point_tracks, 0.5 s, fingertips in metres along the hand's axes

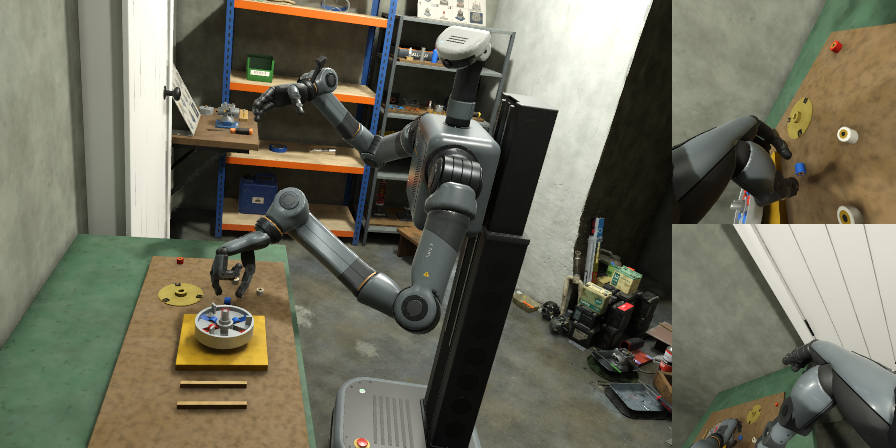R -154 -308 1462, -7 71 -71, -100 -9 1, 96, tips 17 -13 122, 29 106 124, 6 107 125, -18 107 121. L -226 139 1151, -13 99 -10, 93 16 32, 14, tips 17 -25 124, 25 -68 125, 6 -44 75, -13 -40 66. Camera 648, 13 -91 -38
0: (283.5, 85.1, 1.546)
1: (299.1, 110.4, 1.461)
2: (256.2, 106.7, 1.462)
3 thumb: (0.017, -0.013, 0.122)
4 index: (0.029, 0.106, 0.124)
5 middle: (0.006, 0.107, 0.125)
6 ring: (-0.018, 0.107, 0.121)
10: (237.0, 232.8, 1.163)
11: (236.4, 289.7, 1.157)
12: (220.5, 287.8, 1.146)
13 thumb: (0.017, -0.025, 0.124)
14 index: (0.025, -0.068, 0.125)
15 middle: (0.006, -0.044, 0.075)
16 ring: (-0.013, -0.040, 0.066)

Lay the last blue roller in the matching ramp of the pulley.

0: (283.5, 85.1, 1.546)
1: (299.1, 110.4, 1.461)
2: (256.1, 106.7, 1.462)
10: (235.4, 237.6, 1.171)
11: (234.4, 293.9, 1.164)
12: (222.3, 292.8, 1.154)
13 thumb: (0.017, -0.031, 0.124)
14 index: (0.025, -0.062, 0.125)
